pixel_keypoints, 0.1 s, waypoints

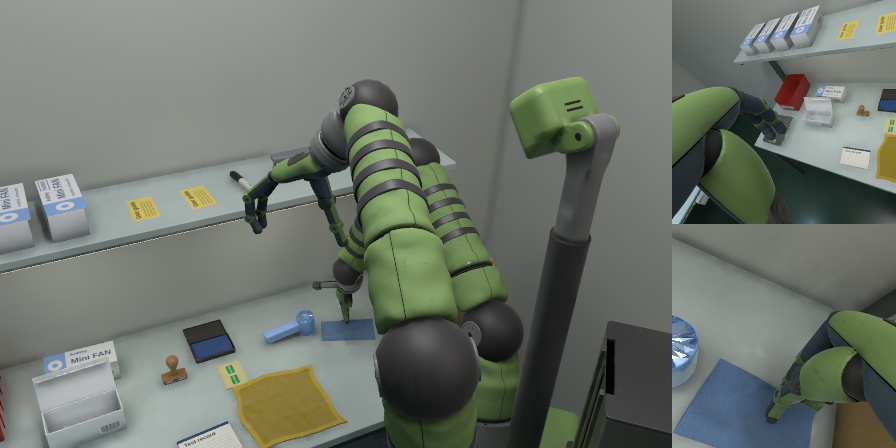R 31 261 1918, 8 87 49, -2 -49 87, 0, tips 16 33 146, 15 46 144, 6 36 70. L -55 12 1063, -1 85 53, 94 19 -28, 118, tips 15 27 141, 23 -110 144, 6 -110 144. Camera 1283, 1 -85 -53

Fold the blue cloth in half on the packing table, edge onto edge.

R508586513511643509510633515t499485500i500519500m500498511 L463407500506522500424498500
